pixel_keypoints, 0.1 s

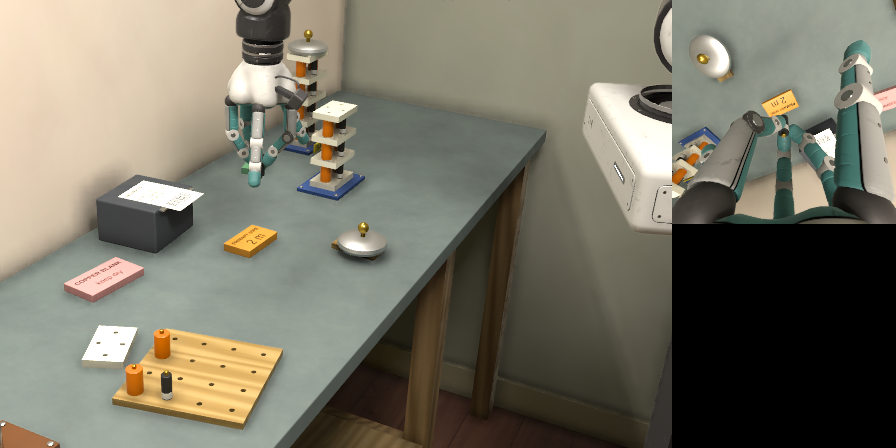R -114 -103 1376, -5 90 42, -94 -18 27, 7, tips 0 -10 146, 97 -31 142, 7 9 146, -7 10 146, -98 -32 141. Camera 673, 5 -90 -43

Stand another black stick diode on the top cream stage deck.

R439263531447377530427372531t500526480i502499498m485480483r515479482l498499498
